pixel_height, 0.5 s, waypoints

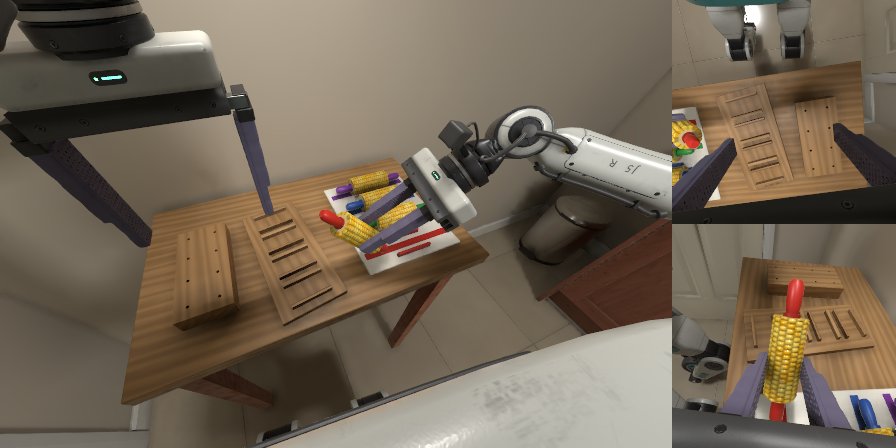R 51 325 261, -73 67 -12, -20 -4 98, 42. L -153 200 188, 0 100 0, -93 0 -37, 128. Base. Head -16 49. Camera 422, 0 75 66, 100 0 0

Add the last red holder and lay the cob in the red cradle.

R401221094516489439498 L206216222 B500500500
